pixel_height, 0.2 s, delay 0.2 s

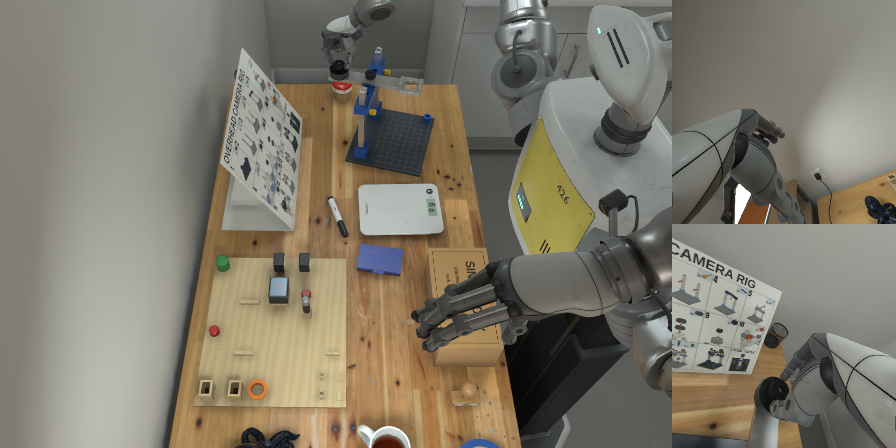R 4 978 1257, 4 100 -1, -84 4 55, 19, tips 15 26 134, 17 75 135, 7 47 81, -11 44 71. L 145 570 280, -48 87 -11, 86 49 15, 104, tips 9 10 133, 25 -112 135, 6 -113 135, -11 -113 131. Base. Camera 1229, 0 81 59, 100 0 0

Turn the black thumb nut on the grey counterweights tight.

R338061251500500500495t500502500i500492500m500500500r500500499 L468324659
